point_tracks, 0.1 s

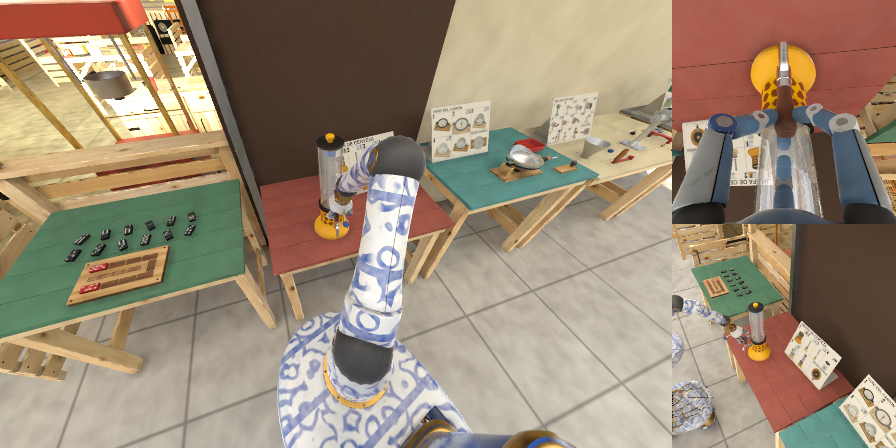R 5 -51 948, -12 28 95, -94 -35 -2, 21, tips 0 -16 144, 17 9 145, -17 10 145. Base. Camera 873, 0 -67 -74
0: (340.4, 200.3, 0.833)
1: (340.8, 212.5, 0.948)
2: (331.7, 209.2, 0.947)
3: (0.000, -0.016, 0.144)
4: (0.017, 0.009, 0.145)
5: (-0.017, 0.010, 0.145)
base: (0.000, 0.000, 0.000)

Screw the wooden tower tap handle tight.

0: (333.5, 200.1, 0.833)
1: (338.4, 212.5, 0.945)
2: (333.8, 208.6, 0.951)
3: (0.000, -0.003, 0.137)
4: (-0.006, -0.004, 0.131)
5: (0.006, -0.004, 0.130)
